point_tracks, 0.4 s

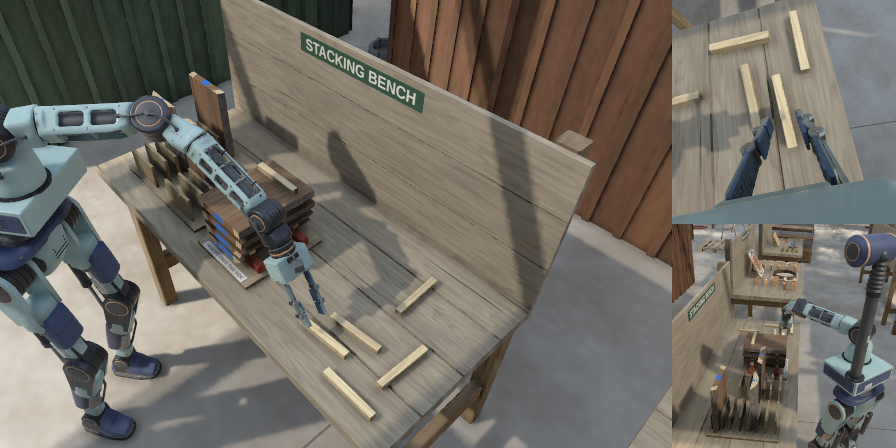R -60 223 1327, 36 86 36, -69 50 -52, 42. Base. Camera 1144, 1 -72 -69
0: (292.7, 272.1, 1.284)
1: (320.0, 304.4, 1.343)
2: (302.5, 318.9, 1.311)
base: (0.000, 0.000, 0.000)

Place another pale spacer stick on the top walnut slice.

0: (295.4, 277.4, 1.289)
1: (322.4, 309.3, 1.348)
2: (305.1, 323.9, 1.316)
